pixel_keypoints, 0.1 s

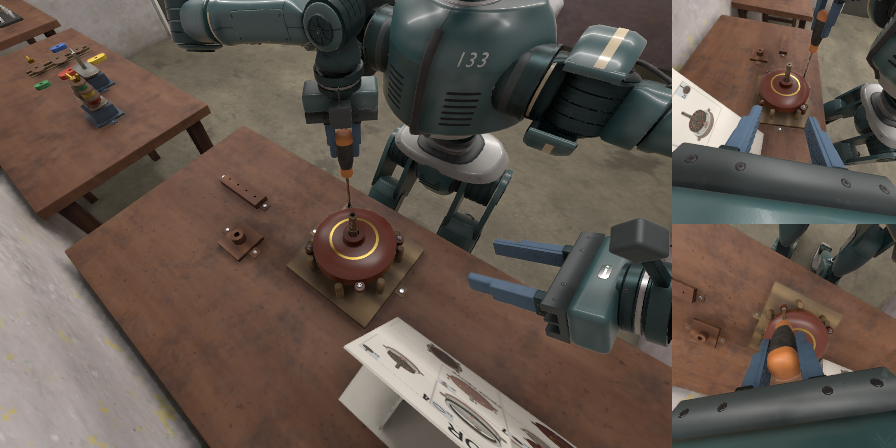R 16 -134 551, 9 57 82, 100 -3 -9, 29. L 191 50 374, -59 -12 80, 68 -59 42, 54. Base. Camera 623, -8 -57 -82

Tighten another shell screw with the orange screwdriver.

R503299513502389514512394508 L787605499669532499640591499
